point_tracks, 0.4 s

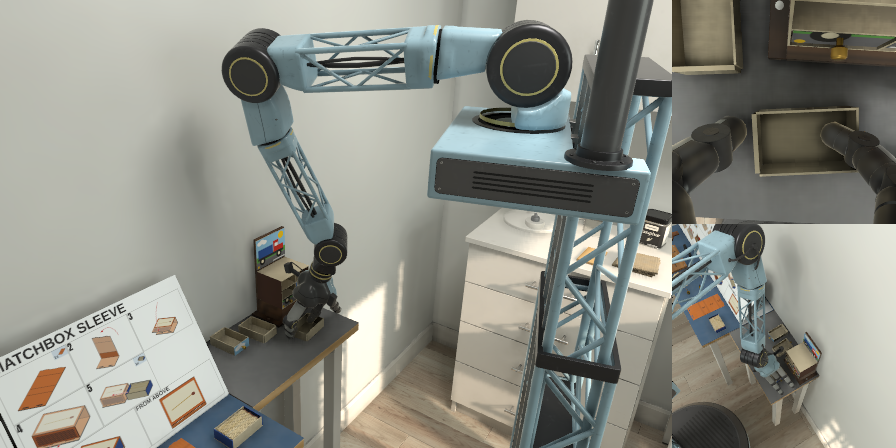R -92 269 1493, -29 79 54, 58 -30 75, 62, tips 0 -44 176, 30 125 157, 0 42 178, -30 121 160. Camera 1653, 1 -92 -40
0: (312.7, 290.5, 1.428)
1: (291.0, 329.7, 1.462)
2: (310.3, 316.2, 1.524)
3: (0.000, -0.044, 0.176)
4: (0.030, 0.125, 0.157)
5: (0.000, 0.042, 0.178)
6: (-0.030, 0.121, 0.160)

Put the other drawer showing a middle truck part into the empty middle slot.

0: (321.1, 283.5, 1.461)
1: (299.7, 321.9, 1.495)
2: (318.3, 309.1, 1.557)
4: (0.030, 0.124, 0.157)
5: (0.000, 0.041, 0.178)
6: (-0.030, 0.126, 0.156)
